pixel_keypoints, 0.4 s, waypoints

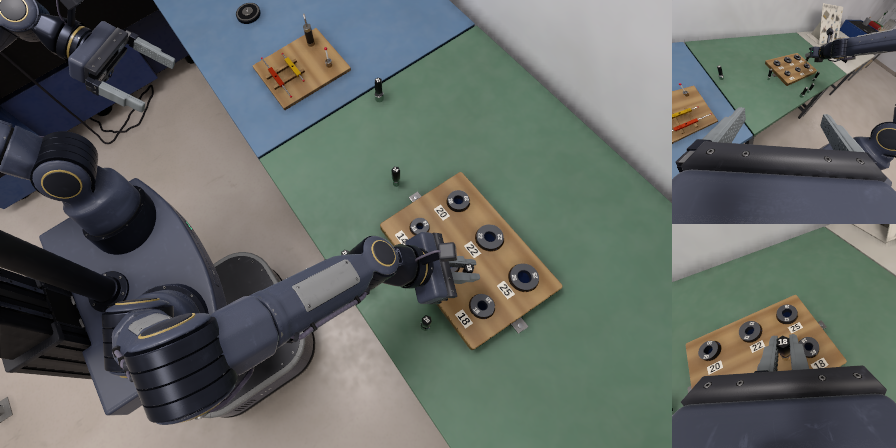R 237 83 808, 84 10 54, 14 91 -39, 15. L -328 -255 818, 88 42 24, -24 81 -53, 110. Base. Camera 925, -13 -37 -92

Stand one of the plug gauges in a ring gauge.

R603603502649597498652613505 L251236500 B500500500
